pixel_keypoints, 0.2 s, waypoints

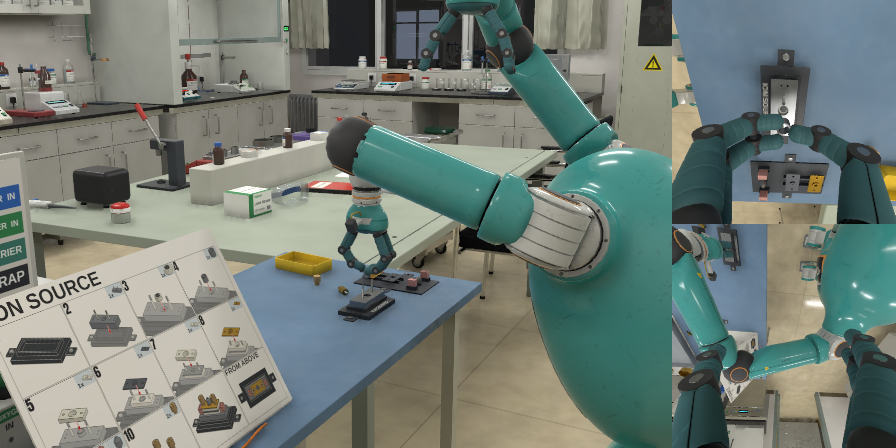R 223 -275 1332, -9 100 1, 93 9 -36, 126, tips 0 -75 146, 12 74 147, -12 74 147. L 64 100 1604, 1 97 24, -86 -11 49, 4, tips 0 13 129, 12 -9 131, -12 -7 131. Base. Camera 567, -1 -97 -24

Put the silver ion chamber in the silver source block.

R635156500m500500500 L530495503526578502533580504t500496498i500504498m500502499 B500500500
